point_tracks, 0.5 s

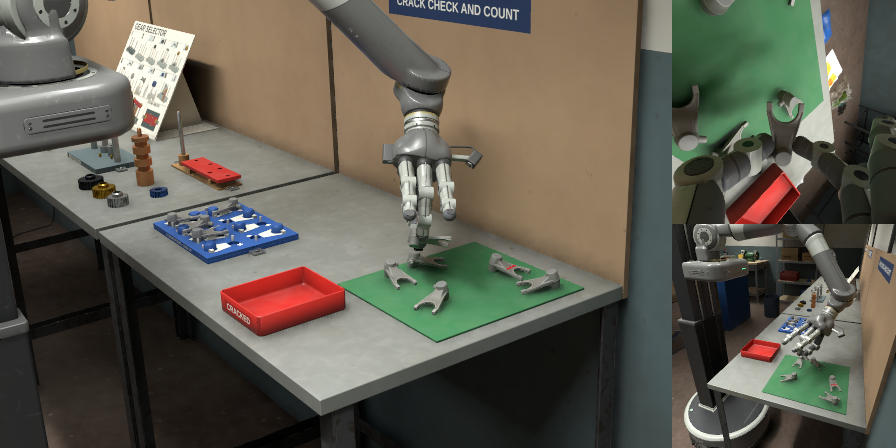R 138 13 1568, -4 94 -35, 5 -35 -94, 18, tips 0 -23 175, 30 102 174, 0 19 178, -30 98 176. Base. Camera 652, -5 -94 -34
0: (420.4, 163.4, 1.610)
1: (418.4, 235.0, 1.585)
2: (421.5, 227.1, 1.550)
3: (0.000, -0.023, 0.175)
4: (0.030, 0.102, 0.174)
5: (0.000, 0.019, 0.178)
6: (-0.030, 0.098, 0.176)
base: (0.000, 0.000, 0.000)

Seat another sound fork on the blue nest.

0: (380.3, 166.2, 1.684)
1: (386.0, 223.3, 1.616)
2: (389.2, 214.4, 1.599)
3: (0.000, -0.015, 0.173)
4: (0.030, 0.107, 0.170)
5: (0.000, 0.007, 0.173)
